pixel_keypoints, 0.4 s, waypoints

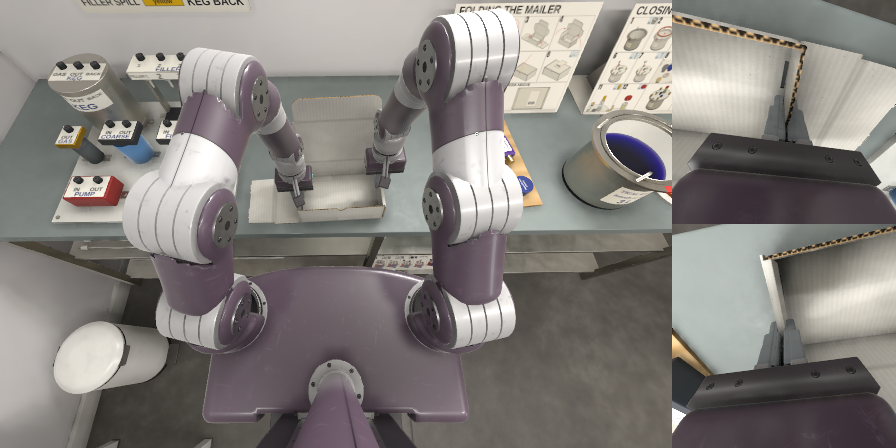R 124 -118 794, 3 41 91, -100 6 0, 8. L -108 -79 832, 1 40 92, -100 6 -1, 6. Base. Head 0 66. Camera 745, 0 -40 -91

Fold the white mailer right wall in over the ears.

R543397506546436503539437505 L456424501459459501465458501 B500500500
